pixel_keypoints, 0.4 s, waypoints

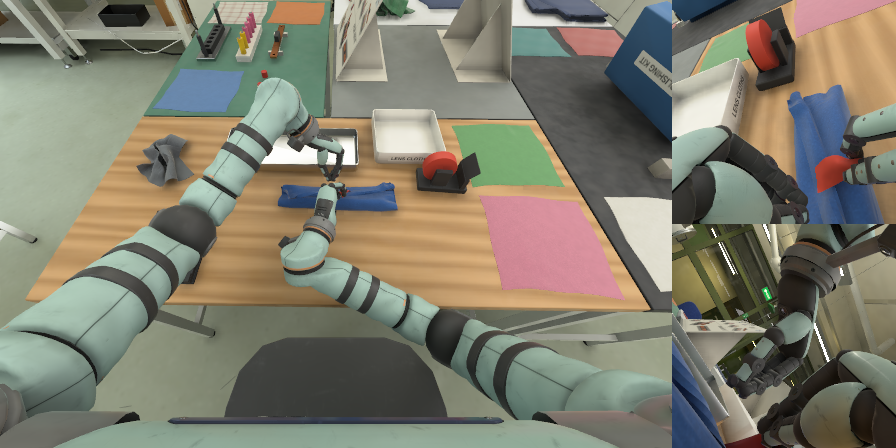R 7 -70 584, 39 -26 88, 7 -95 -31, 0, tips 12 39 105, 19 41 105, 2 39 106. L -13 -115 609, 0 76 66, -90 28 -32, 0, tips 13 -35 104, 18 -43 105, 4 -41 105. Base. Head 0 52. Camera 1348, 0 -51 -86

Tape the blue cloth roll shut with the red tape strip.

R478469503502461502502448502t503521491i497487493m503492495 L493355500490430501498427501t501497499i500502499m500501500 B500500500
